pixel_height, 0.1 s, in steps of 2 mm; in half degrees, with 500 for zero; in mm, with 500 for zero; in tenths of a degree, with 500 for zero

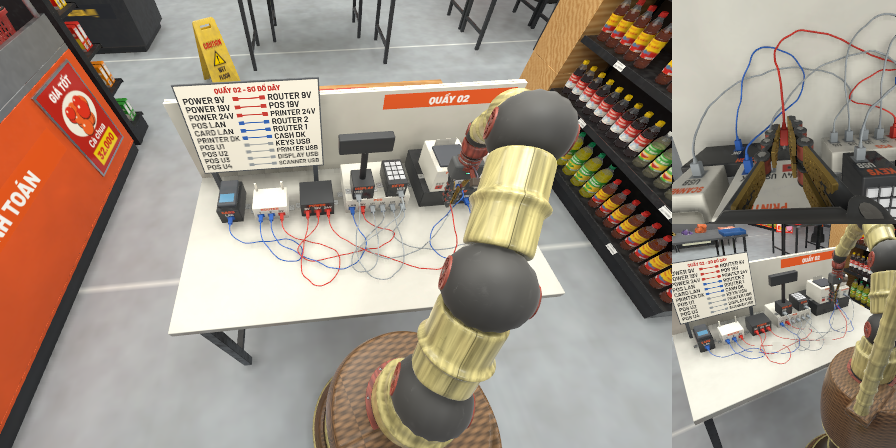R 397 780 657, 0 100 -1, -100 0 -6, 12. Base. Camera 1734, 0 82 58, 100 0 0

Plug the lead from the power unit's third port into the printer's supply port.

R445195470502494500488 B500500500
